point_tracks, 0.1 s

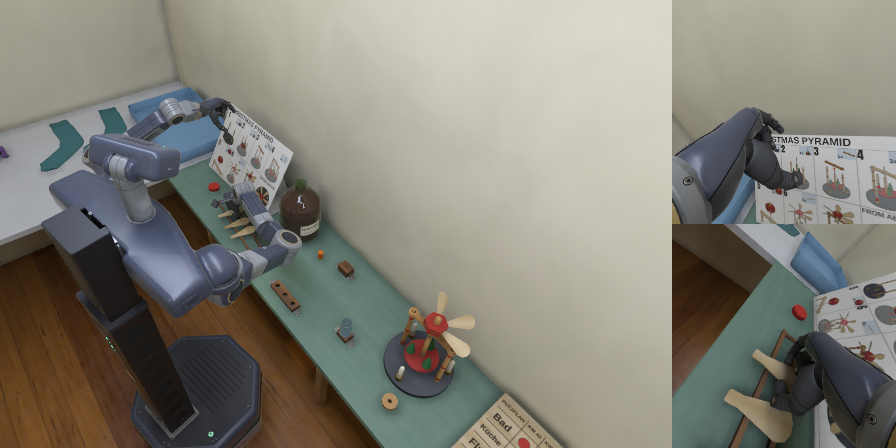R -414 -44 1770, -7 67 73, -54 -65 54, 15, tips 18 25 107, 18 66 108, 7 44 68, -10 41 61, -21 40 55. L -399 -388 1645, 47 41 78, -26 91 -32, 48, tips 15 -4 125, 15 -90 126, 6 -44 74, -10 -40 66, -21 -39 59. Base. Camera 1304, 6 -68 -73
0: (228.6, 190.1, 1.682)
1: (233.6, 214.7, 1.761)
2: (230.0, 209.2, 1.780)
3: (0.018, 0.025, 0.107)
4: (0.018, 0.066, 0.108)
5: (0.007, 0.044, 0.068)
6: (-0.010, 0.041, 0.061)
7: (-0.021, 0.040, 0.055)
10: (205.3, 98.5, 1.551)
11: (224.7, 126.5, 1.634)
12: (230.9, 111.2, 1.656)
13: (0.015, -0.004, 0.125)
14: (0.015, -0.090, 0.126)
15: (0.006, -0.044, 0.074)
16: (-0.010, -0.040, 0.066)
17: (-0.021, -0.039, 0.059)
base: (0.000, 0.000, 0.000)

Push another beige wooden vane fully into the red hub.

0: (228.4, 187.7, 1.673)
1: (232.6, 211.4, 1.756)
2: (230.5, 208.2, 1.767)
3: (0.017, 0.028, 0.105)
4: (0.019, 0.061, 0.106)
5: (0.007, 0.044, 0.066)
6: (-0.010, 0.041, 0.059)
7: (-0.021, 0.040, 0.054)
15: (0.006, -0.044, 0.073)
